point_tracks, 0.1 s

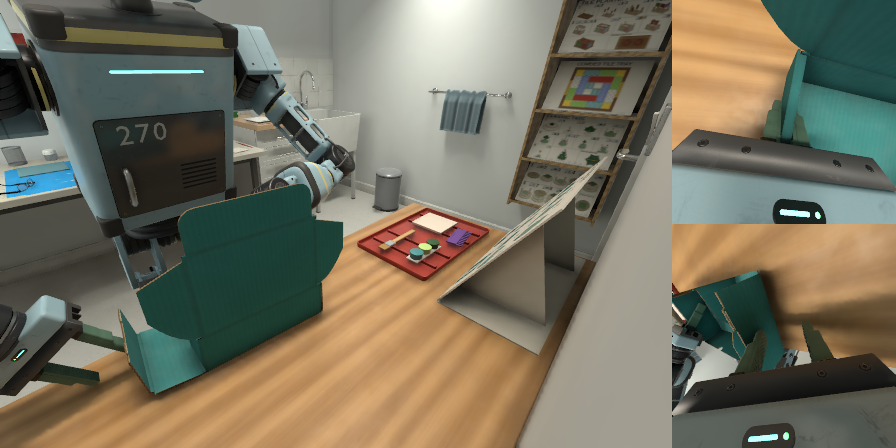R -349 206 462, 46 54 71, -63 75 -16, 50. L -63 139 644, 35 94 -3, -79 28 -55, 9. Base. Camera 442, 1 -89 -45
0: (6.9, 338.2, 0.377)
1: (120.9, 340.9, 0.468)
2: (85.7, 379.2, 0.456)
10: (285.3, 235.6, 0.647)
11: (299.4, 291.8, 0.636)
12: (311.0, 286.3, 0.652)
base: (0.000, 0.000, 0.000)

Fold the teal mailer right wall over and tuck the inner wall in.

0: (12.5, 350.0, 0.386)
1: (131.8, 331.3, 0.474)
2: (102.1, 379.0, 0.472)
10: (284.3, 237.2, 0.649)
11: (300.7, 292.3, 0.639)
12: (308.8, 288.4, 0.650)
